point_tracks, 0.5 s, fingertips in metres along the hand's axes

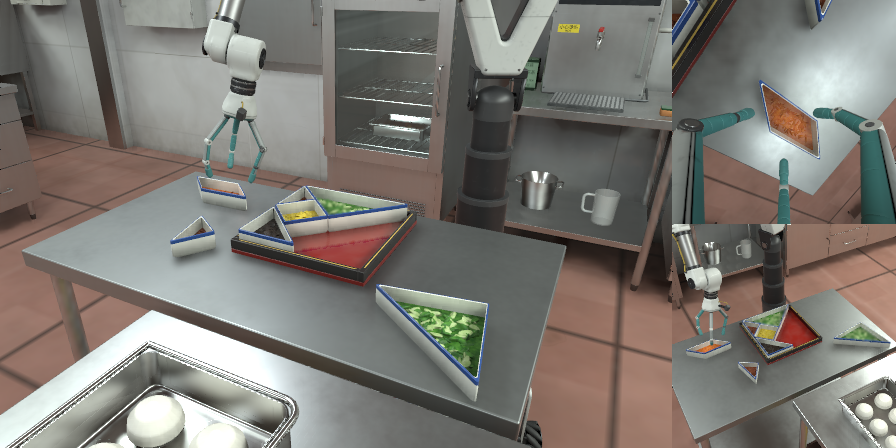R -267 -132 1313, -22 90 39, -93 -32 21, 101, tips 0 -57 199, 49 28 200, -49 28 200. Base. Camera 531, -1 -90 -44
0: (236.4, 125.2, 1.267)
1: (250.9, 178.1, 1.301)
2: (208.8, 164.0, 1.326)
3 thumb: (0.000, -0.057, 0.199)
4 index: (0.049, 0.028, 0.200)
5 middle: (-0.049, 0.028, 0.200)
base: (0.000, 0.000, 0.000)

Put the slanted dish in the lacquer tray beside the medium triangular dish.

0: (223.0, 141.5, 1.276)
1: (248.9, 189.6, 1.310)
2: (207.1, 184.3, 1.346)
4 index: (0.049, 0.029, 0.200)
5 middle: (-0.050, 0.029, 0.200)
